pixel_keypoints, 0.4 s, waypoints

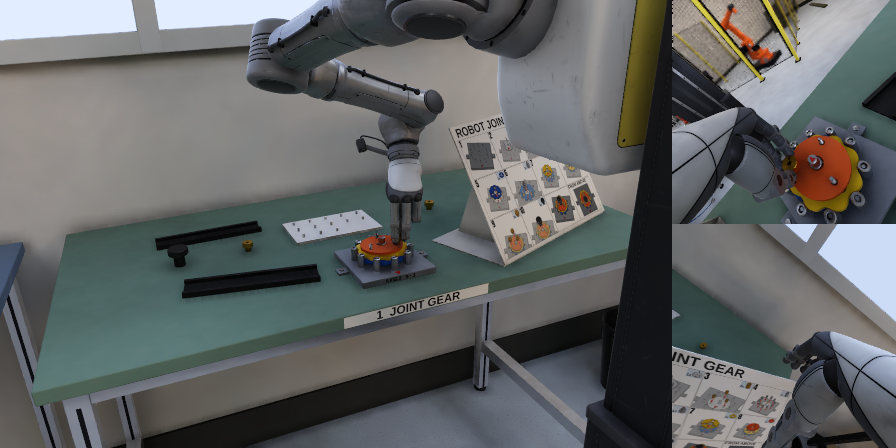R 510 -347 1230, 5 93 37, -35 -33 88, 104, tips 9 -10 133, 25 112 135, 7 113 135, -11 113 131. L 130 18 1131, 5 93 37, 0 -37 93, 10, tips 17 -39 133, 27 -71 136, 6 -60 133, -11 -47 60. Base. Camera 514, -5 -93 -37

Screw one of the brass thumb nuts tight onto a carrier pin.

R732180500747270500708263500t500500500i500500500r500500500 L560427501559506503561517498t500501499i501499500m501501499r500500500 B500500500
